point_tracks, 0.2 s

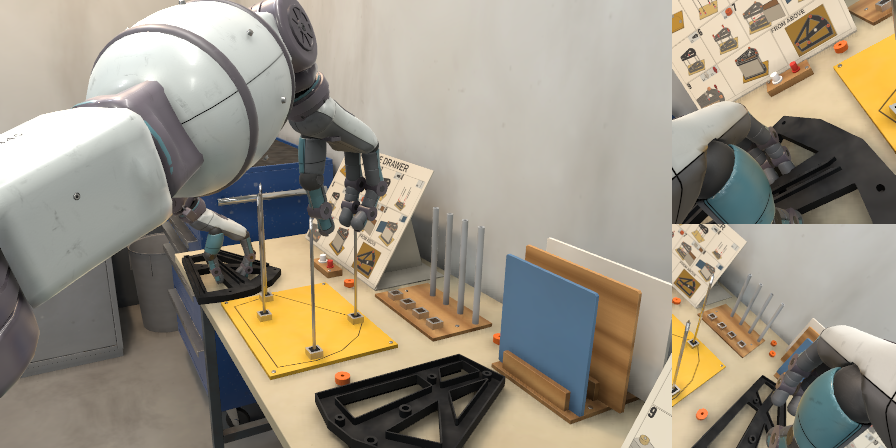R 5 -9 780, 1 96 29, 77 -20 61, 22, tips 22 37 153, 33 79 155, 9 80 155. L -251 118 1408, 2 96 29, -82 18 -54, 36, tips 21 -29 153, 34 -86 155, 9 -85 154. Base. Camera 547, -1 -95 -30
0: (337.9, 125.3, 0.744)
1: (326.2, 219.5, 0.767)
2: (350.7, 213.5, 0.793)
3: (0.022, 0.037, 0.153)
4: (0.033, 0.079, 0.155)
5: (0.009, 0.080, 0.155)
10: (226.2, 224.3, 1.373)
11: (219.0, 274.9, 1.393)
12: (240.5, 269.7, 1.423)
13: (0.021, -0.029, 0.153)
14: (0.034, -0.086, 0.155)
15: (0.009, -0.085, 0.154)
base: (0.000, 0.000, 0.000)

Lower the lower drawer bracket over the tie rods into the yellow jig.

0: (338.1, 125.4, 0.745)
1: (326.6, 219.5, 0.767)
2: (350.7, 213.6, 0.793)
4: (0.033, 0.079, 0.154)
10: (226.3, 224.4, 1.373)
11: (221.9, 274.3, 1.397)
12: (237.6, 270.5, 1.419)
13: (0.026, -0.073, 0.136)
14: (0.031, -0.060, 0.147)
15: (0.008, -0.064, 0.146)
